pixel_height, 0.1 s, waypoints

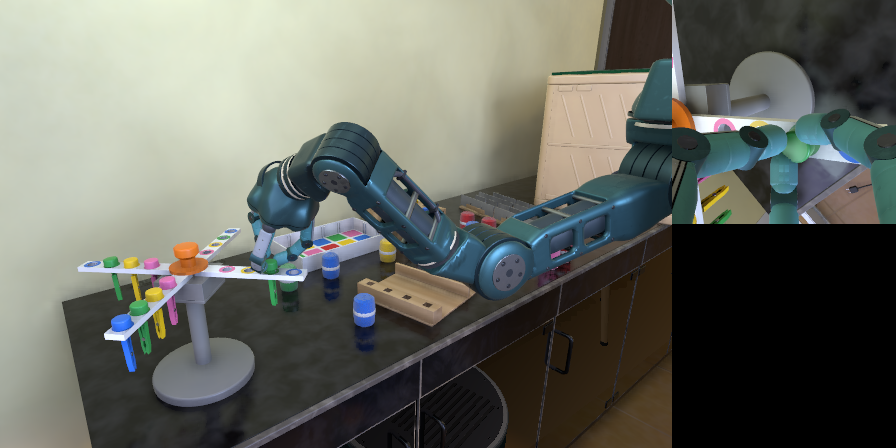R -114 255 612, -34 87 35, 61 49 -63, 12, tips 0 -7 147, 15 9 151, -16 9 151. Base. Camera 475, -1 32 95, 100 4 0

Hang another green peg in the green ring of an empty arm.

R267261211500501499488t500500500i484491491m516491491 B500500500
